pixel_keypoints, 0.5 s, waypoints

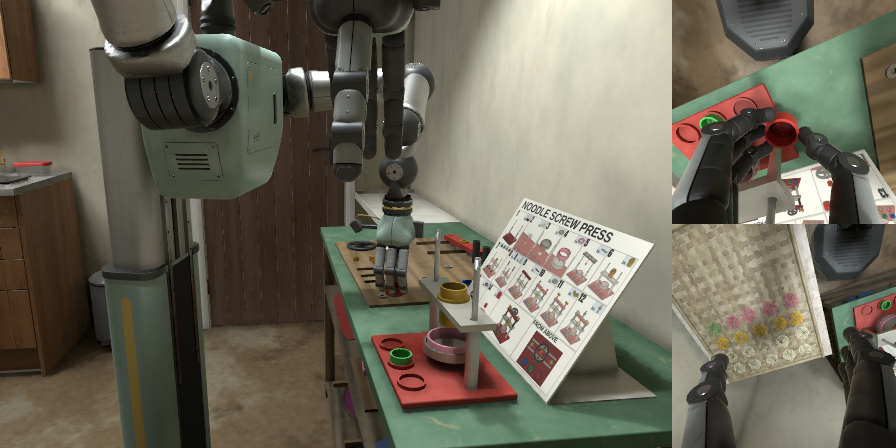R 19 -60 393, 0 97 22, 15 -22 96, 126, tips 0 -75 145, 23 74 147, 0 74 147, -23 74 147. L 123 120 1034, 0 97 23, 35 -22 91, 35, tips 0 25 145, 23 -18 145, 0 -28 147, -23 -19 145. Base. Camera 469, -1 -98 -22

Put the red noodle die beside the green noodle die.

R524143501 L567543357569632356562645367t500492498i500501500m500512497r500500500 B500500500
